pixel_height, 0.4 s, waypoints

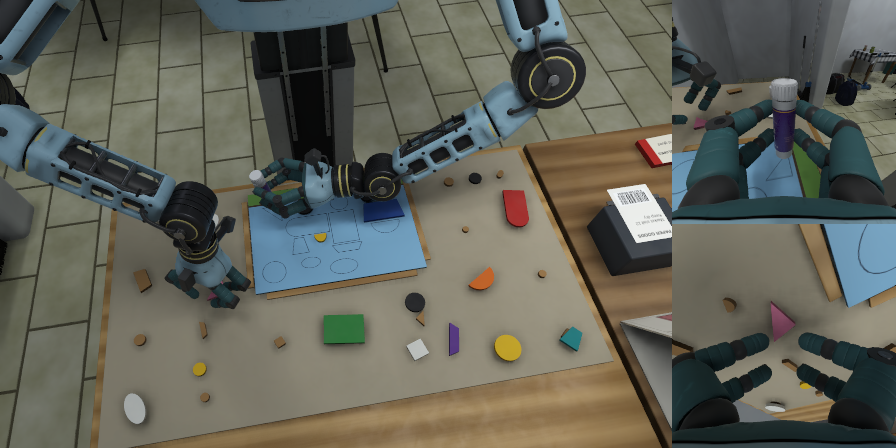R -237 781 312, -7 98 -18, 92 0 -39, 25, tips 19 -20 109, 19 20 109, -19 21 109, -19 -20 109. L -149 723 500, -98 17 1, 1 0 100, 16, tips 18 16 130, 19 -16 130, -19 -16 130, -19 16 130. Base. Camera 805, -2 86 50, 100 2 0

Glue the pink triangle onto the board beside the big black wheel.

R214300002500500500499t500500500i500500500m500500500r500500500 L266196055500500500485t500478491i499535477m499536476r499463476 B500500500
